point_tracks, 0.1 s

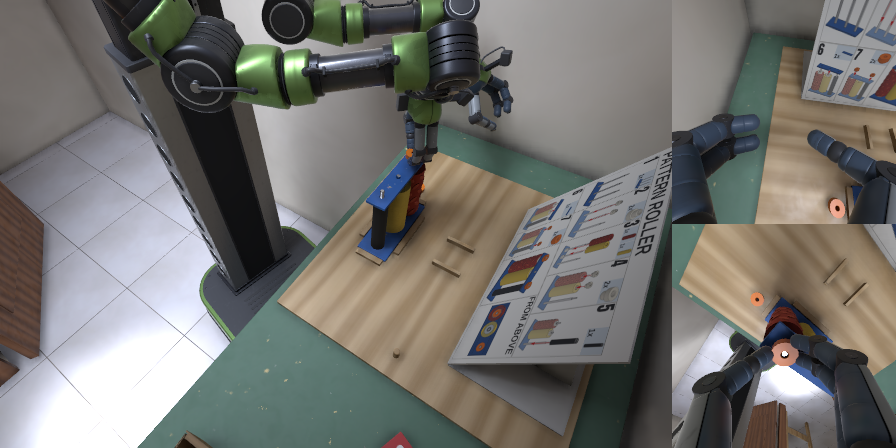R 153 -141 746, 3 63 78, 17 76 -62, 19, tips 0 -20 143, 12 15 145, -12 18 146. L 348 -217 817, 61 73 30, -54 67 -51, 46, tips 0 32 129, 12 -31 131, -12 -31 131. Base. Camera 687, -4 -62 -78
0: (422.8, 95.6, 0.652)
1: (410.8, 143.9, 0.758)
2: (416.9, 157.0, 0.733)
3: (0.000, -0.020, 0.143)
4: (0.012, 0.015, 0.145)
5: (-0.012, 0.018, 0.146)
10: (469.5, 73.2, 0.781)
11: (493.1, 129.3, 0.800)
12: (503.3, 112.8, 0.834)
13: (0.000, 0.032, 0.129)
14: (0.012, -0.031, 0.131)
15: (-0.012, -0.031, 0.131)
base: (0.000, 0.000, 0.000)

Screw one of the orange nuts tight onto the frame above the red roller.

0: (422.8, 95.5, 0.652)
1: (415.5, 146.3, 0.752)
2: (411.8, 154.0, 0.739)
3: (0.000, -0.005, 0.138)
4: (0.012, 0.004, 0.141)
5: (-0.012, 0.002, 0.140)
10: (469.4, 73.1, 0.781)
11: (493.0, 129.3, 0.800)
12: (503.2, 112.8, 0.833)
14: (0.012, -0.032, 0.131)
